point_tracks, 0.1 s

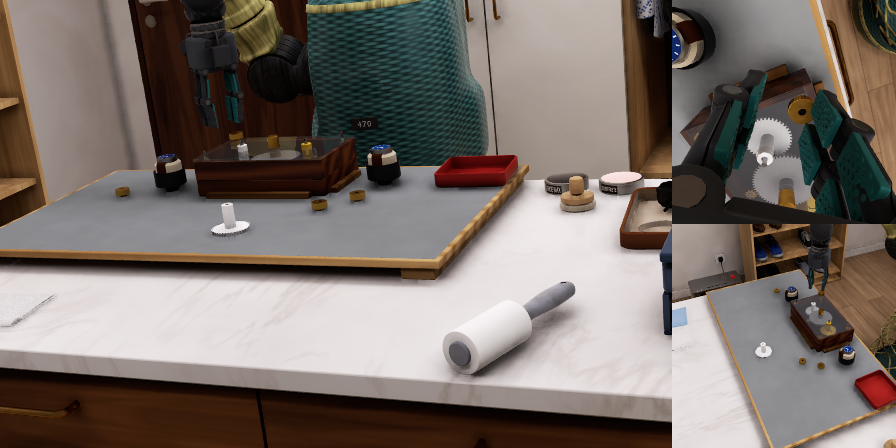R -211 -203 2072, 13 95 29, 88 -24 41, 38. Camera 540, -13 -95 -29
0: (210.7, 48.9, 2.038)
1: (206.2, 116.6, 2.060)
2: (235.4, 110.3, 2.084)

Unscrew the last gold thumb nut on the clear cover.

0: (219.0, 46.7, 2.038)
1: (213.6, 114.0, 2.065)
2: (244.3, 108.4, 2.080)
